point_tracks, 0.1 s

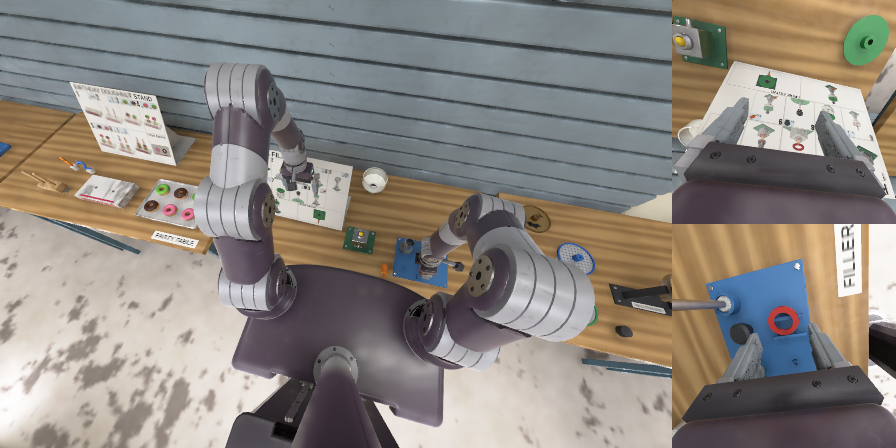R 348 166 860, 26 42 87, -24 90 -36, 66. L -123 -127 807, 0 45 89, -97 -20 10, 94. Base. Camera 1682, 0 -45 -90
0: (428.9, 257.4, 0.755)
1: (426.6, 255.5, 0.875)
2: (424.6, 277.3, 0.844)
10: (295.6, 165.0, 0.700)
11: (285.9, 184.7, 0.813)
12: (316.2, 190.6, 0.801)
base: (0.000, 0.000, 0.000)

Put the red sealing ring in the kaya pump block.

0: (428.0, 258.9, 0.764)
1: (426.2, 256.4, 0.884)
2: (424.5, 278.1, 0.854)
10: (295.6, 165.0, 0.700)
11: (285.8, 184.7, 0.813)
12: (316.1, 190.6, 0.801)
